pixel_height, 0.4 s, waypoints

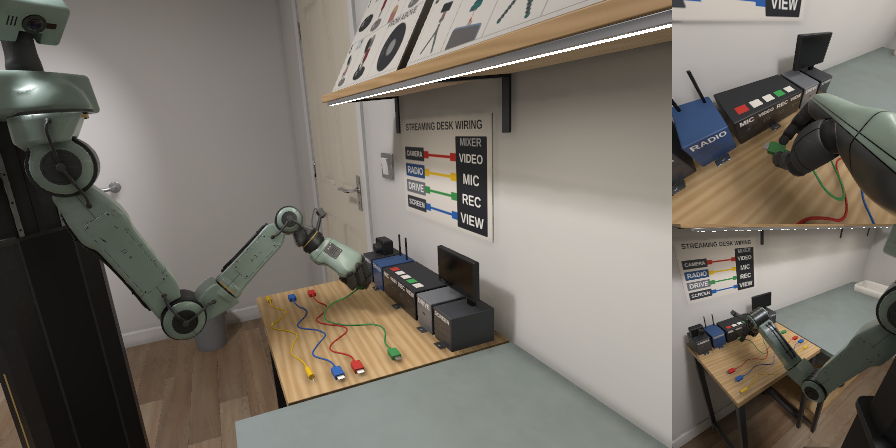R 21 435 1051, 28 88 38, 75 4 -66, 5, tips 19 40 148, 21 74 150, 8 54 76, -13 52 68. Base. Camera 504, -2 24 97, 100 10 0

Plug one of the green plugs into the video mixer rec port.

R371290067499549499495t502516495i502486496m500499501r500499501 B500500500
